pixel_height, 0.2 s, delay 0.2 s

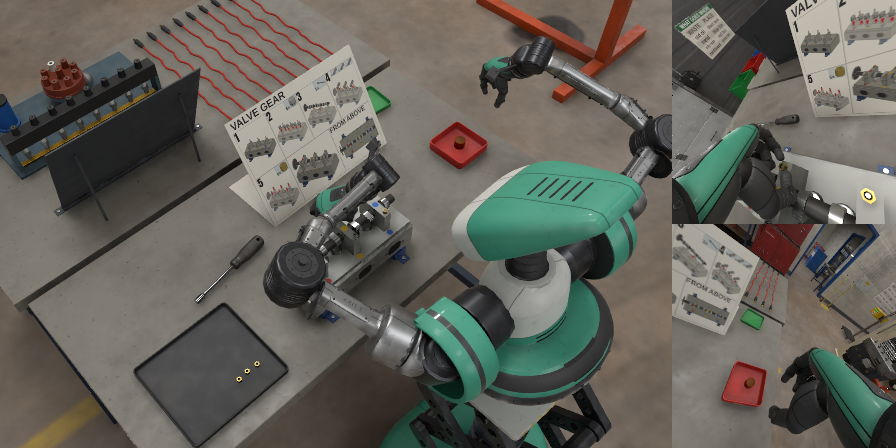R 363 1155 1270, 0 100 0, -43 0 90, 23, tips 15 21 125, 15 73 125, 6 44 74, -10 40 66, -21 39 59. L -28 1251 960, 1 100 0, 100 -1 -7, 7, tips 18 -31 106, 18 -63 108, 7 -43 74, -10 -40 66, -21 -39 60. Base. Camera 1404, -1 80 61, 100 2 0

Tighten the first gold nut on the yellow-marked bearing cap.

R490095250500500500499t500500500i500500500m500500500r500500500l501500500 L334221154498397501493t500497501i501508500m500500499r500500500l500500500 B500500500
